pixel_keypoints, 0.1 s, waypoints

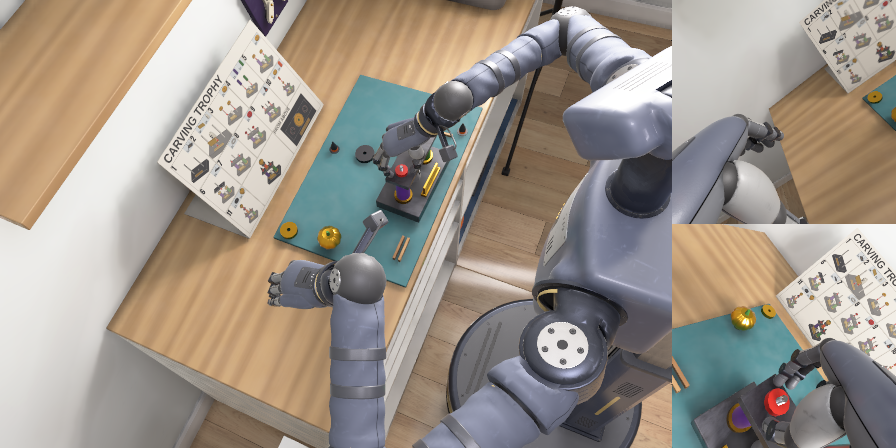R 142 -120 1348, 12 47 88, -99 8 10, 37, tips 16 22 124, 24 71 126, 7 77 127, -10 41 63, -22 39 56. L -33 116 1024, 14 45 88, 90 31 -30, 96, tips 15 12 123, 21 -106 124, 4 -106 125, -13 -107 122, -28 -104 102. Base. Camera 2114, -13 -45 -88

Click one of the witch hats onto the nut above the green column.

R563367501576414501553417501t500501500i500500500m500494499r500500502l501500501 L466561500511622499448584500 B500500500
